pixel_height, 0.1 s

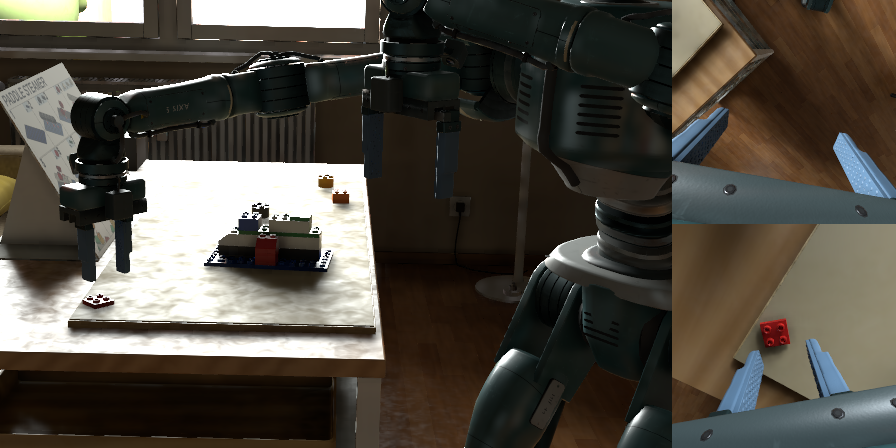R -305 455 1470, 1 100 0, 68 -1 73, 46. L 85 266 1225, 0 100 0, 61 0 -79, 110. Base. Camera 520, 1 25 97, 100 -2 0

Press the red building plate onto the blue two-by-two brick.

R096268063500503501500 L406176254
